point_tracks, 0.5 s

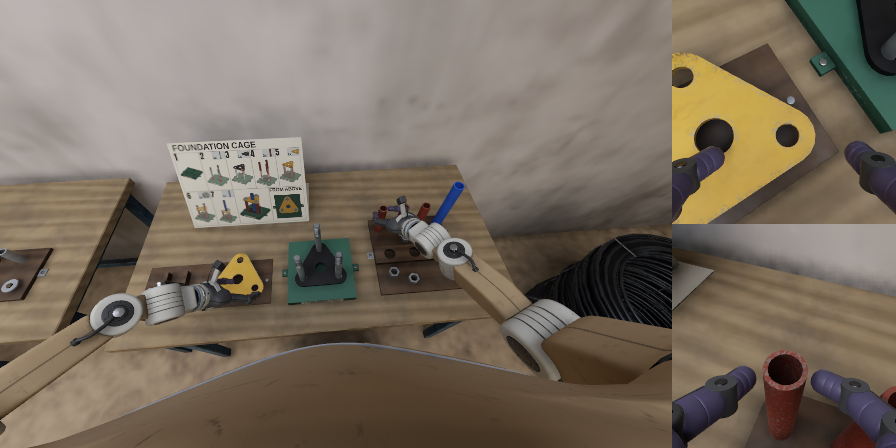R 154 -40 805, -32 -34 89, 92 -32 21, 36, tips 0 -27 146, 0 26 146. L -267 184 716, 31 11 94, 90 29 -33, 80, tips 0 49 146, 0 -48 146. Base. Head -5 57. Camera 774, 0 -54 -84
0: (403.6, 223.3, 0.698)
1: (374.9, 213.4, 0.799)
2: (390.2, 208.0, 0.811)
3: (0.000, -0.027, 0.146)
4: (0.000, 0.026, 0.146)
10: (208.8, 293.7, 0.603)
11: (255.7, 293.7, 0.700)
12: (228.6, 280.6, 0.733)
13: (0.000, 0.049, 0.146)
14: (0.000, -0.048, 0.146)
base: (0.000, 0.000, 0.000)
head: (-0.088, 0.996)

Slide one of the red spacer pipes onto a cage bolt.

0: (403.4, 223.3, 0.699)
1: (378.7, 212.1, 0.802)
2: (386.2, 209.4, 0.808)
3: (0.000, -0.008, 0.140)
4: (0.000, 0.000, 0.137)
head: (-0.089, 0.994)
